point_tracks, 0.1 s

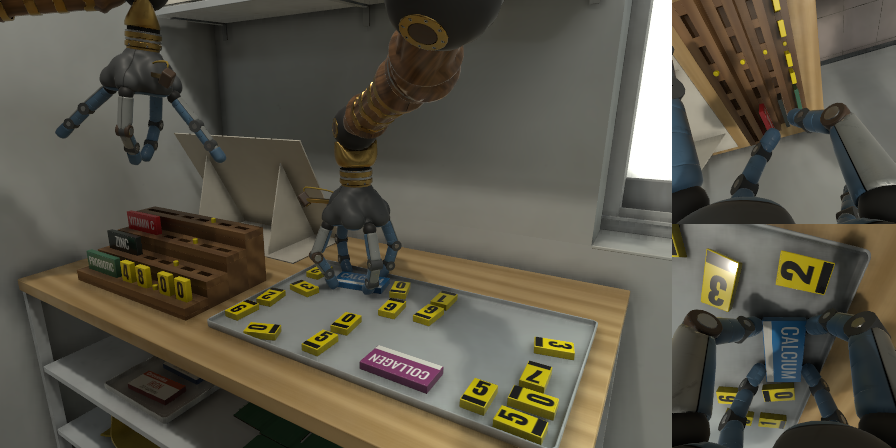R 41 100 916, 2 96 28, 93 -12 34, 78, tips 0 -49 179, 49 0 179, 0 49 179, -48 -1 179. L -357 -129 867, -14 95 29, -7 28 -96, 20, tips 0 20 179, 146 0 158, 0 -20 178, -146 0 157. Base. Camera 377, -2 -96 -28
0: (355.5, 214.8, 0.882)
1: (332.6, 278.9, 0.899)
2: (378.9, 270.7, 0.932)
3: (0.000, -0.049, 0.179)
4: (0.049, 0.000, 0.179)
5: (0.000, 0.049, 0.179)
6: (-0.048, -0.001, 0.179)
10: (141.4, 84.8, 0.833)
11: (134.6, 154.1, 0.848)
12: (144.8, 151.0, 0.887)
13: (0.000, 0.020, 0.179)
14: (0.146, 0.000, 0.158)
15: (0.000, -0.020, 0.178)
16: (-0.146, 0.000, 0.157)
base: (0.000, 0.000, 0.000)

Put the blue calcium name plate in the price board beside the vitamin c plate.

0: (355.4, 215.8, 0.882)
1: (336.4, 279.1, 0.902)
2: (374.6, 272.6, 0.930)
3: (0.000, -0.045, 0.177)
4: (0.043, 0.000, 0.176)
5: (0.000, 0.040, 0.176)
6: (-0.042, 0.000, 0.176)
10: (141.6, 84.9, 0.833)
11: (134.7, 154.2, 0.848)
12: (145.0, 151.1, 0.887)
13: (0.000, 0.019, 0.179)
15: (0.000, -0.020, 0.179)
16: (-0.147, 0.000, 0.158)
